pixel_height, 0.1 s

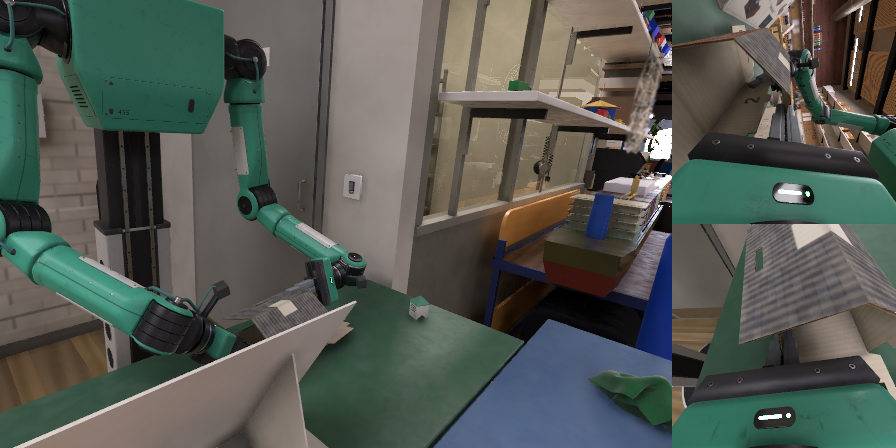R -163 451 701, 47 58 67, 83 -2 -56, 1. L -77 373 805, -68 5 -74, -27 -94 19, 1. Base. Camera 488, 2 24 97, 100 -7 0

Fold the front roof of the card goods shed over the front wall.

R242346038501500500499 L292293115500500499499 B500500500
